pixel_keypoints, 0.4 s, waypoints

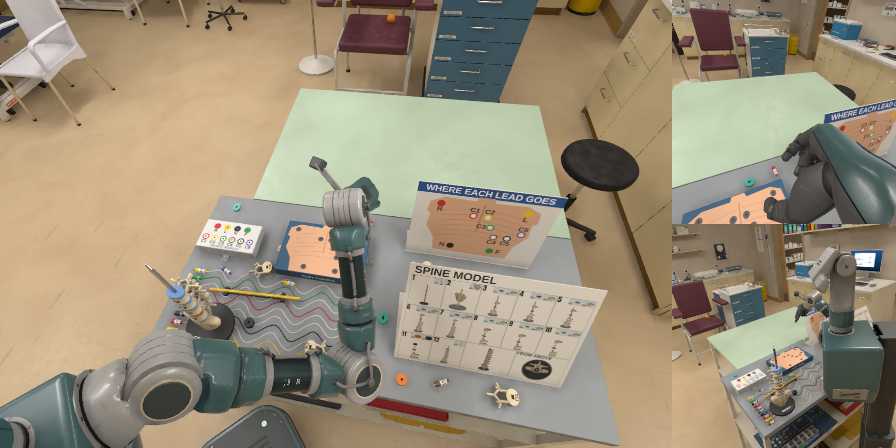R 29 -62 845, -30 19 94, 76 -55 35, 32, tips 15 14 124, 15 80 126, 6 44 74, -10 40 66, -21 39 60. Base. Camera 969, -5 -58 -82

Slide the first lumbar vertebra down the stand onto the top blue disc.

R552480539534491551551488532t499500500i500500500m500500500l499500500 B500500500
